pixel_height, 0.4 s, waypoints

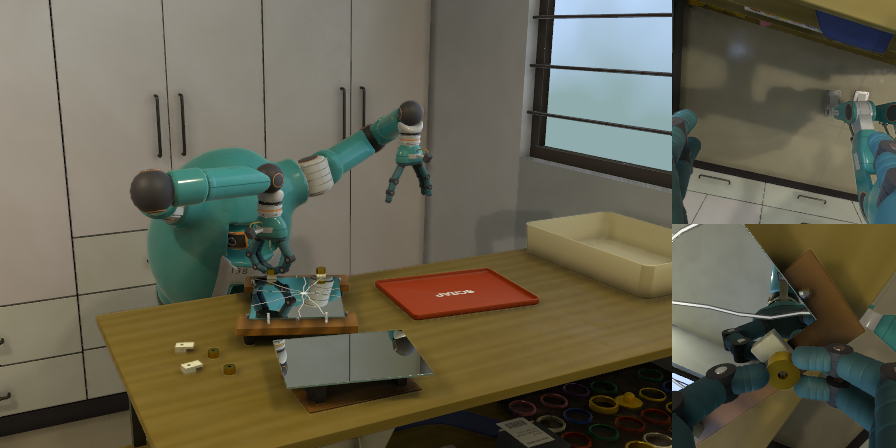R -158 578 1723, 0 100 0, -84 0 54, 15, tips 0 -19 129, 12 13 131, -12 14 131. L 210 469 2117, 0 100 1, -79 0 -61, 126, tips 0 75 145, 12 -74 147, -12 -74 147. Base. Camera 640, 0 26 97, 100 0 0

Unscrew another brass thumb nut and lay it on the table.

R270272062500403500485t500513493i500488493m500488493 L407193171
